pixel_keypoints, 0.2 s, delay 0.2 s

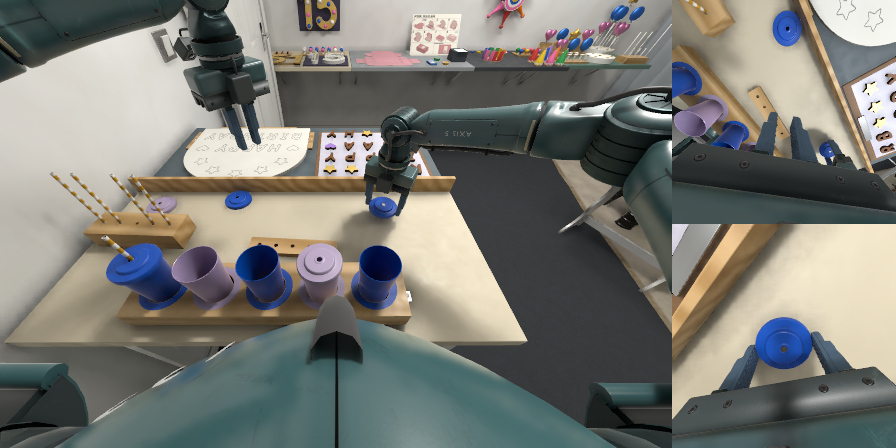R 125 -50 590, 0 65 76, 87 38 -33, 74. L -168 -162 429, 1 67 75, 70 -54 47, 19. Base. Head 0 48. Camera 1296, 0 -67 -74

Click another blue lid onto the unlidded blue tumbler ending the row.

R558406269530463319567484314 L388262499 B500500500 E501500
